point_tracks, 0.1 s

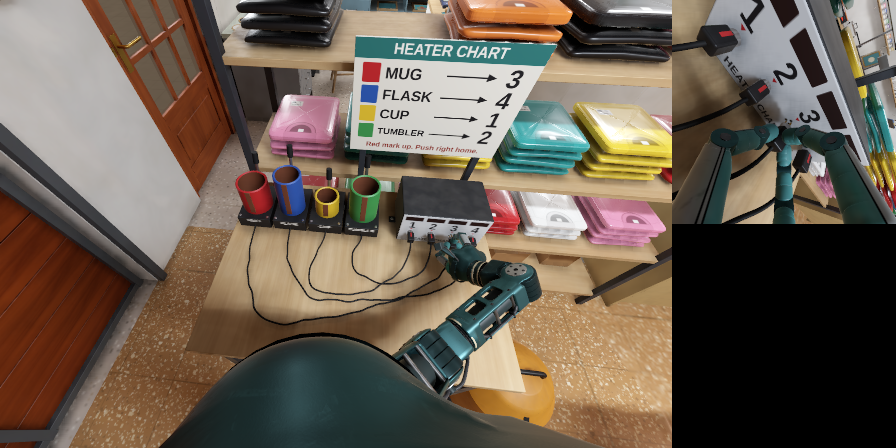R 341 56 794, 11 -40 91, 89 -37 -27, 10, tips 0 -16 150, 6 3 148, -15 8 151. Base. Camera 733, 0 -60 -80
0: (466.3, 264.5, 0.684)
1: (447.4, 244.3, 0.798)
2: (457.8, 240.6, 0.790)
3: (0.000, -0.016, 0.150)
4: (0.006, 0.003, 0.148)
5: (-0.015, 0.008, 0.151)
base: (0.000, 0.000, 0.000)

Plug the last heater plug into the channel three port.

0: (465.9, 263.2, 0.687)
1: (448.8, 242.5, 0.799)
2: (455.7, 240.1, 0.794)
3: (-0.001, 0.008, 0.135)
4: (0.004, 0.000, 0.147)
5: (0.010, -0.016, 0.128)
